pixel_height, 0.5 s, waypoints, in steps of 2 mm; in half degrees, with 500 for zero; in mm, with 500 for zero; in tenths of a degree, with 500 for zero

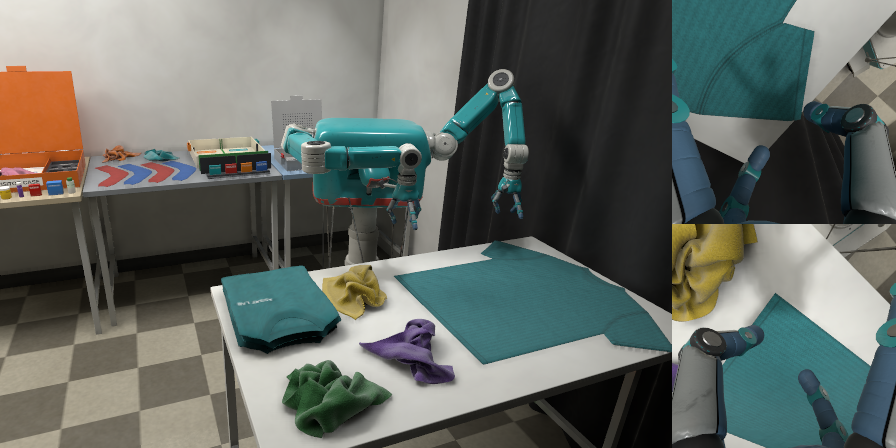R 240 608 1504, 0 100 0, 97 0 24, 45, tips 0 -31 123, 96 0 108, 0 27 123, -96 0 108. L 653 646 1724, -1 100 0, -97 -1 -23, 45, tips 0 31 123, 96 0 109, 0 -28 123, -96 0 109. Base. Camera 1615, 1 39 92, 100 -3 0

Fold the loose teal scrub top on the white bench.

R405238470500491500484t500504500i500500500m500499500r500500500 L502217461500491500484t500496500i500500499m500501500r500500499
